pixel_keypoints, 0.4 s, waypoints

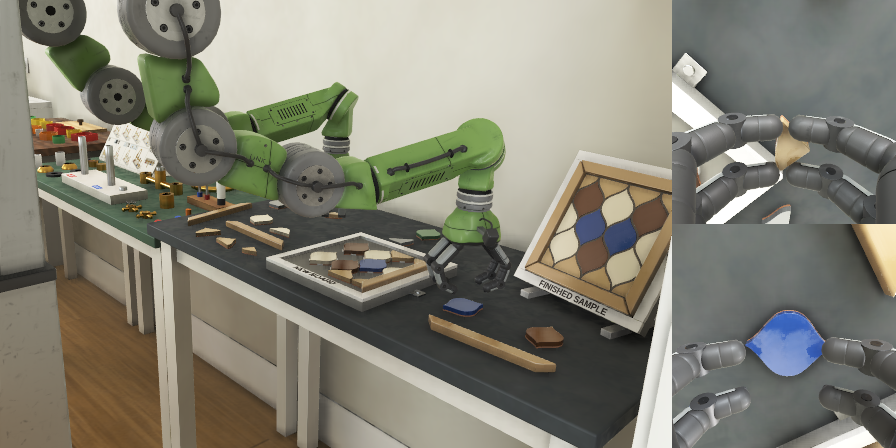R 227 115 1122, -3 96 29, -98 3 -20, 47, tips 18 -31 131, 18 32 131, -18 32 131, -18 -31 131. L -5 -17 1455, -3 96 29, 3 -29 96, 3, tips 18 10 131, 18 -9 130, -18 -10 131, -18 10 131. Base. Camera 463, 3 -96 -29

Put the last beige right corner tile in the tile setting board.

R634498500647595501609598499t500500500i500499500m500500500r500501500 L523423457520501456520505460t500495497i500507496m500508495r500492495 B501500500
